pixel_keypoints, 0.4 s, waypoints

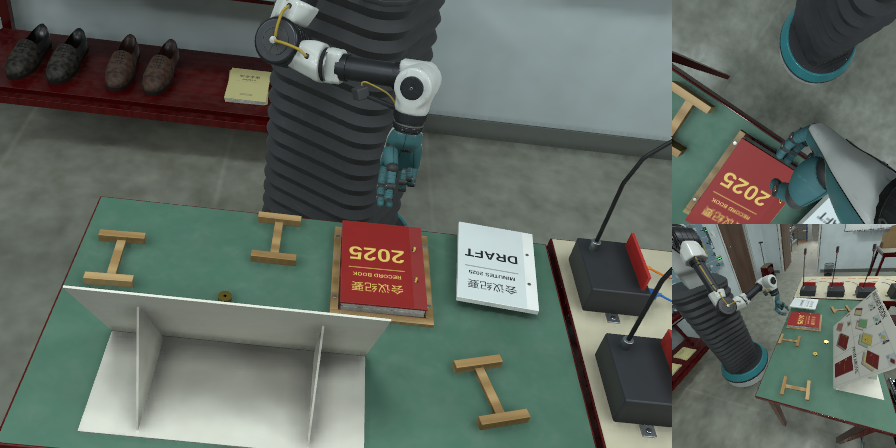R 98 -50 1457, -15 96 -23, -7 22 97, 29, tips 15 25 124, 23 69 126, 6 69 125, -10 40 65, -21 39 58. Base. Camera 991, 11 -74 -66

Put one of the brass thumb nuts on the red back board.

R560354490553436488550448492t500500501i500500500m500500500r500500500l500500500 B500500500
